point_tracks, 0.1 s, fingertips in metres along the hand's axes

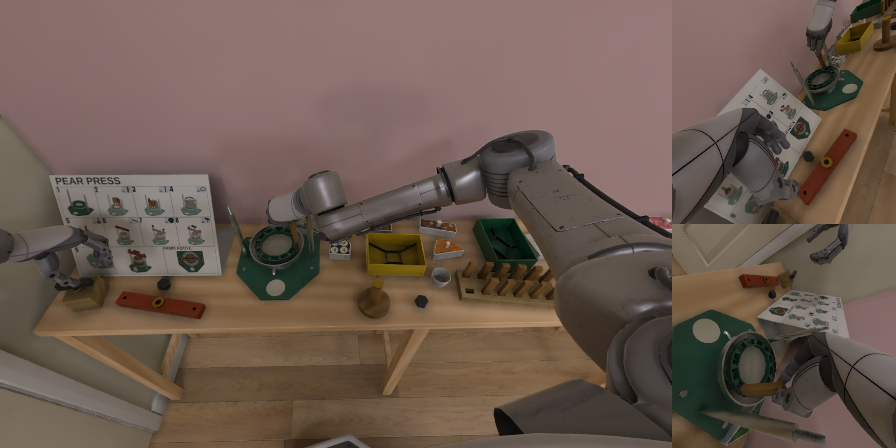R -124 -4 800, 3 20 98, -100 4 2, 0, tips 16 37 134, 18 58 135, 7 48 68, -11 47 60. L -530 100 635, 0 67 74, -48 65 -58, 48, tips 13 -18 134, 24 -83 136, 6 -83 135, -11 -84 131. Base. Head -15 48. Camera 1599, 0 -67 -75
0: (279.8, 210.9, 0.682)
1: (292.9, 221.2, 0.800)
2: (285.5, 221.5, 0.800)
3 thumb: (0.016, 0.037, 0.134)
4 index: (0.018, 0.058, 0.135)
5 middle: (0.007, 0.048, 0.068)
6 ring: (-0.011, 0.047, 0.060)
10: (48.0, 233.6, 0.546)
11: (72.4, 281.5, 0.615)
12: (103.4, 257.9, 0.655)
13 thumb: (0.013, -0.018, 0.134)
14 index: (0.024, -0.083, 0.136)
15 middle: (0.006, -0.083, 0.135)
16 ring: (-0.011, -0.084, 0.131)
base: (0.000, 0.000, 0.000)
head: (-0.263, 0.839)

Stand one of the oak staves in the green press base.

0: (280.3, 212.7, 0.684)
1: (292.5, 223.0, 0.801)
2: (285.1, 223.0, 0.801)
3 thumb: (0.022, 0.071, 0.118)
4 index: (0.025, 0.026, 0.118)
10: (48.2, 233.5, 0.546)
11: (72.4, 281.5, 0.615)
12: (103.4, 257.9, 0.655)
head: (-0.260, 0.838)
